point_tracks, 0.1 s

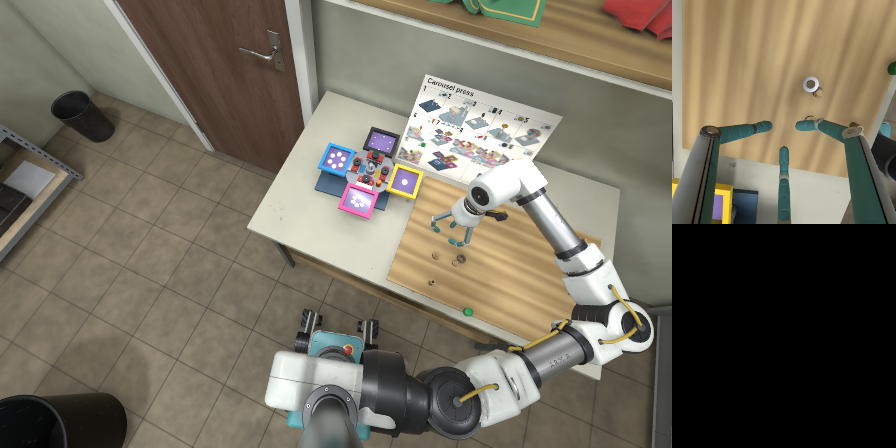R 349 25 920, 1 35 94, -68 69 -25, 41, tips 0 -27 199, 23 14 199, -23 14 199. Base. Camera 959, -1 -36 -93
0: (461.2, 216.5, 0.808)
1: (451.9, 224.1, 0.928)
2: (440.5, 237.8, 0.912)
3: (0.000, -0.027, 0.199)
4: (0.023, 0.014, 0.199)
5: (-0.023, 0.014, 0.199)
base: (0.000, 0.000, 0.000)

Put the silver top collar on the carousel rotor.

0: (478.0, 239.0, 0.810)
1: (467.3, 244.3, 0.930)
2: (454.6, 256.9, 0.916)
4: (0.024, 0.013, 0.199)
